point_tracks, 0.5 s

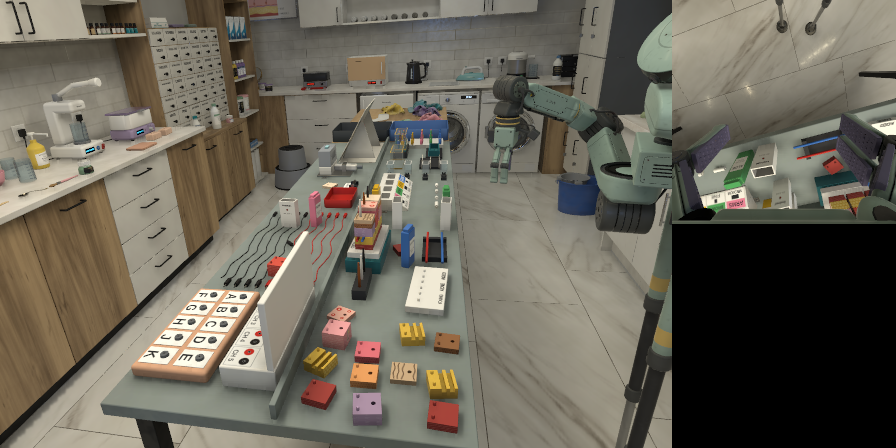R 485 -139 1322, 6 92 39, -48 37 -80, 120. Base. Camera 631, -6 -92 -39
0: (505.5, 134.0, 1.275)
1: (506.4, 168.5, 1.378)
2: (497.3, 182.4, 1.267)
base: (0.000, 0.000, 0.000)

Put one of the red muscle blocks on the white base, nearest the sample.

0: (505.6, 134.0, 1.274)
1: (506.5, 168.5, 1.377)
2: (497.4, 182.4, 1.266)
base: (-0.008, 0.040, -0.022)
